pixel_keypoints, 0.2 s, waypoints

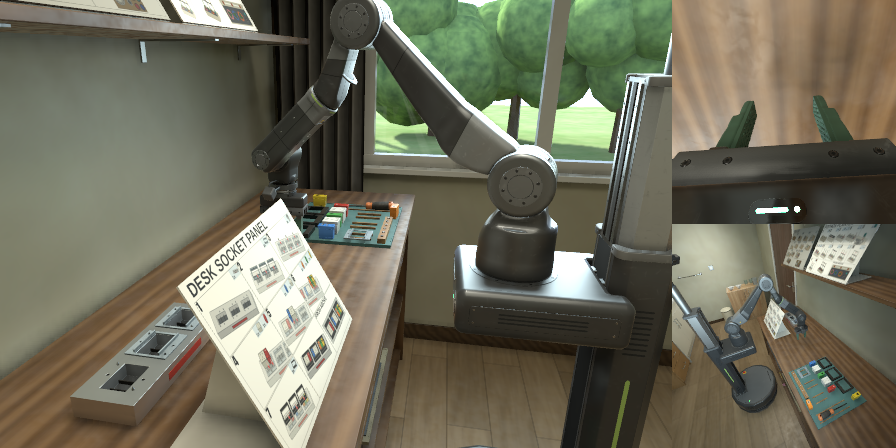R -130 40 1280, 0 95 32, -98 -6 19, 62. Base. Camera 541, 0 -95 -32

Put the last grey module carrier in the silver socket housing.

R464446539480514539450510539
